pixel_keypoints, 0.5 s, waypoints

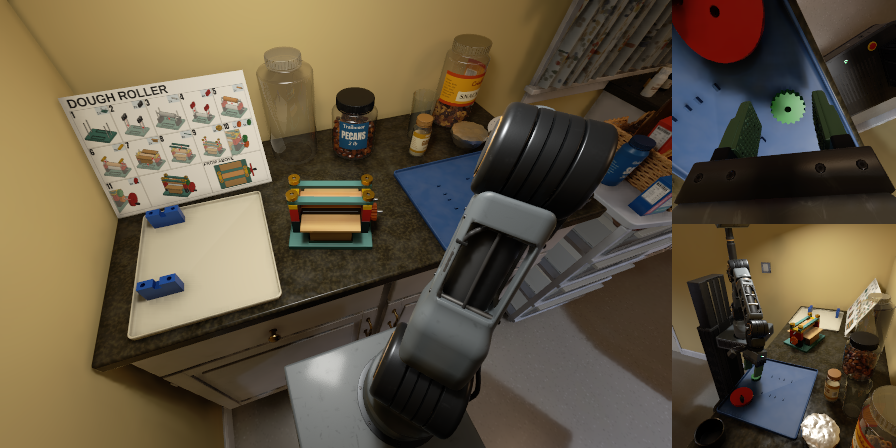R 392 -37 724, 25 62 74, -7 77 -63, 56. Base. Camera 602, 0 -63 -78

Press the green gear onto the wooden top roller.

R656441541646474535653508537 B500500500
